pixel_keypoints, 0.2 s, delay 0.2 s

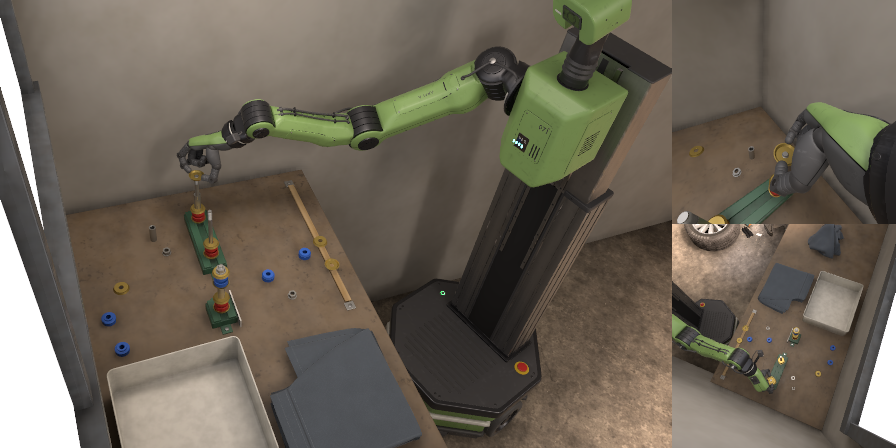R -334 -110 1604, -33 86 40, -86 -45 26, 18, tips 17 22 106, 17 67 108, 6 44 68, -10 41 60. Base. Camera 2109, 11 -68 -73

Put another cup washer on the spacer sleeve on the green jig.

R372382520365454520355445519t500502499i500497499m500500500r500500500 B500500500
